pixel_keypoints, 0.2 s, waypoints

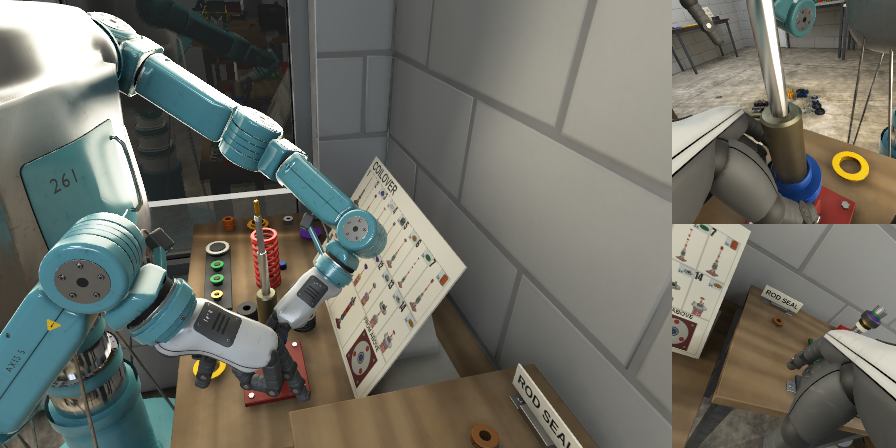R -94 183 491, 2 78 62, 99 8 -14, 72, tips 15 -12 123, 16 105 124, 6 44 74. L -106 177 725, -49 62 61, 39 -47 79, 38, tips 15 -11 125, 16 -83 125, 6 -44 67. Base. Camera 1329, 0 -86 -51

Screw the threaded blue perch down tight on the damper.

R398638500380732500453748501t500500500i500500500m500500500 L470595515442638507430679496t500506500i500494500m500500502 B500500500
